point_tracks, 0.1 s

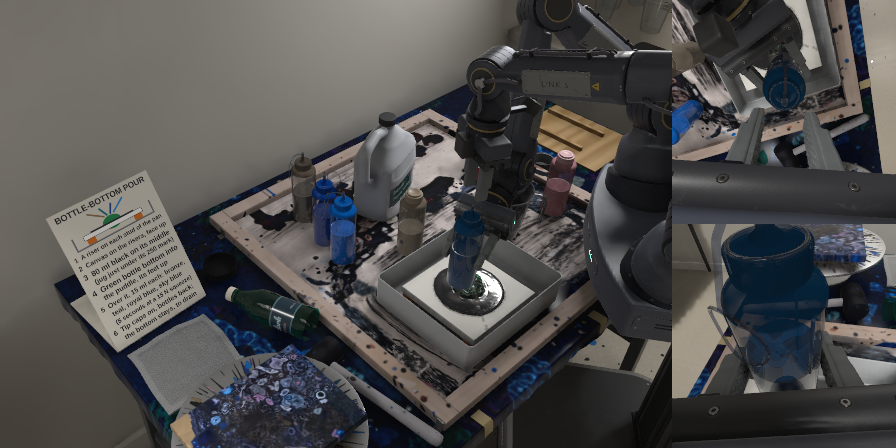R 244 62 1293, -51 80 -32, -83 -36 42, 56. L 248 -66 1196, 0 77 64, 29 61 -73, 35. Base. Camera 1854, 0 -76 -64
0: (489.1, 205.7, 1.332)
1: (480.4, 263.0, 1.277)
2: (444.1, 248.0, 1.310)
10: (484.2, 127.9, 1.119)
11: (481.6, 194.9, 1.176)
12: (467.8, 177.1, 1.216)
base: (0.000, 0.000, 0.000)

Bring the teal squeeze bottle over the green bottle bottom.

0: (488.9, 205.2, 1.333)
1: (478.8, 261.7, 1.280)
2: (445.3, 247.8, 1.310)
10: (483.9, 127.3, 1.120)
11: (481.3, 194.2, 1.177)
12: (467.6, 176.5, 1.217)
